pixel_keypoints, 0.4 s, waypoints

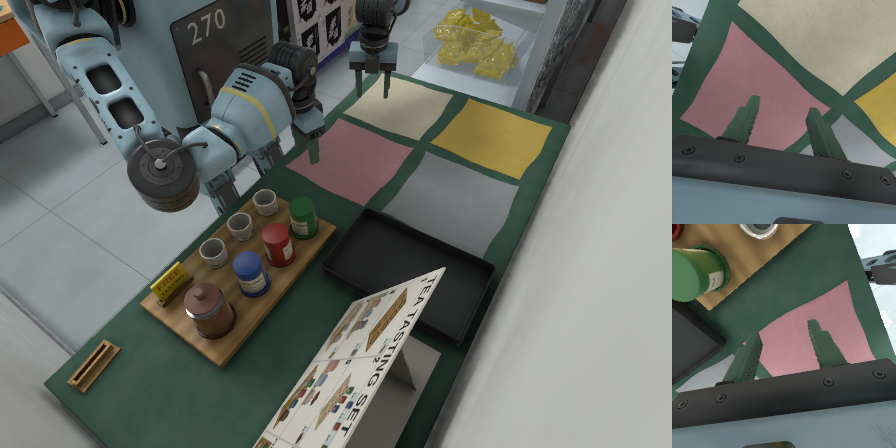R -66 -167 893, 6 61 79, -55 -63 54, 55. L 94 -338 1012, 5 62 78, 99 8 -13, 56. Base. Camera 729, -4 -62 -78

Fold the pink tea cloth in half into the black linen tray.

R477315530495391531469371523 L537249519548319510522308524 B500500500
